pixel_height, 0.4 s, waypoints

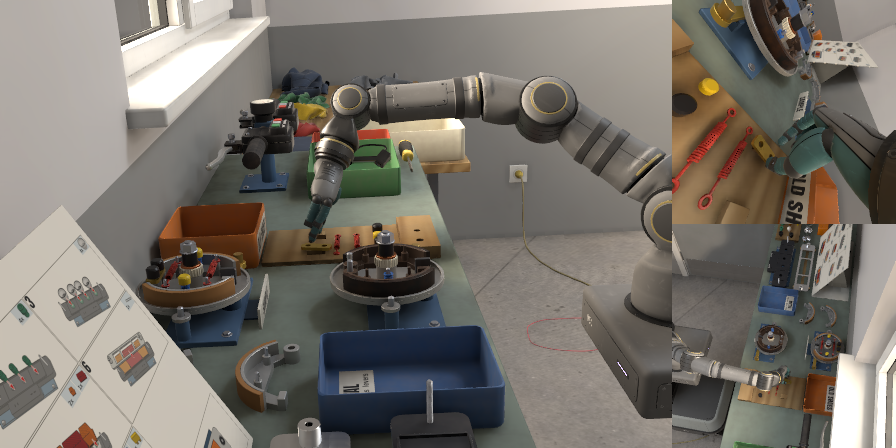R -56 418 1136, -31 95 7, -21 0 -98, 13, tips 13 22 105, 13 57 106, 6 37 62. Base. Camera 463, -2 34 94, 100 5 0

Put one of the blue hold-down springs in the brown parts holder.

R315230046500501500501t500499500i500500500m500500500 B501500500
